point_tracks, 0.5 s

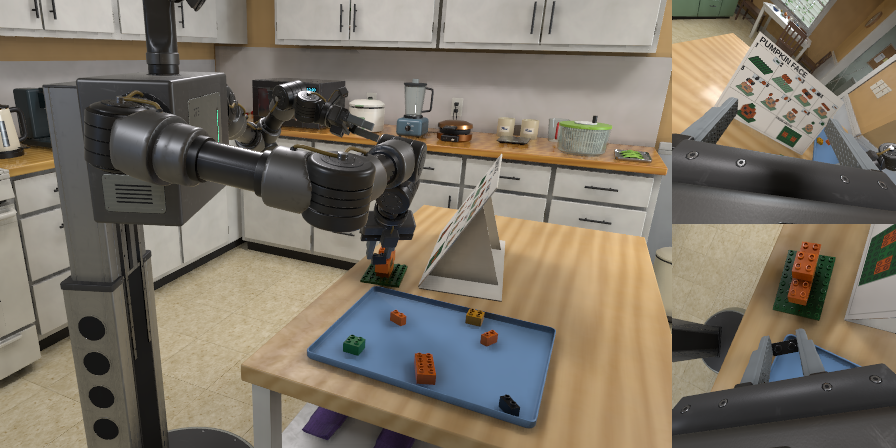R 96 64 1160, -11 63 76, 99 -2 16, 31. L 102 -261 1464, 89 39 -22, -20 -10 -97, 110. Camera 537, 2 -95 -32
0: (387.8, 217.2, 1.069)
1: (366.6, 252.0, 1.156)
2: (388.6, 251.3, 1.165)
10: (333.2, 116.3, 1.491)
11: (367.9, 124.4, 1.401)
12: (373.9, 137.0, 1.528)

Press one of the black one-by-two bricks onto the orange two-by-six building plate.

0: (388.6, 196.3, 1.178)
1: (385.4, 228.9, 1.272)
2: (393.5, 229.6, 1.268)
10: (333.1, 116.3, 1.491)
11: (367.7, 124.3, 1.401)
12: (373.9, 136.9, 1.527)
